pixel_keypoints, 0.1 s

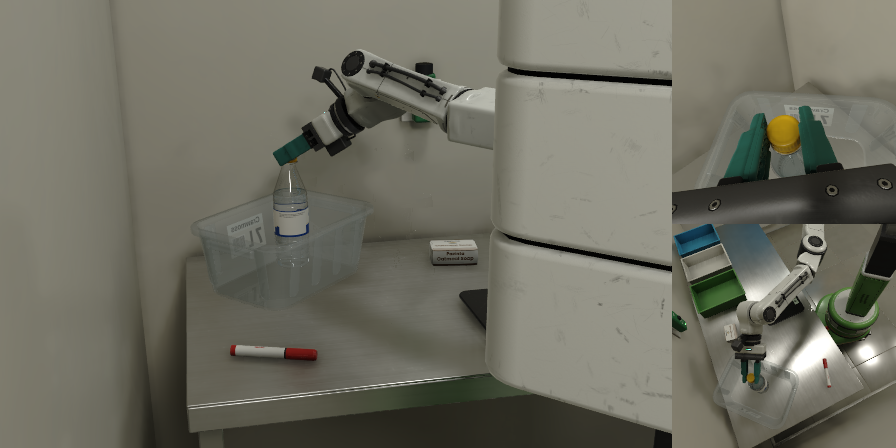R -89 -127 1486, -78 43 45, 34 -30 89, 30. Camera 1499, -2 -95 -32

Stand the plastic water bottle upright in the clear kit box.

R502368505449417514453412496
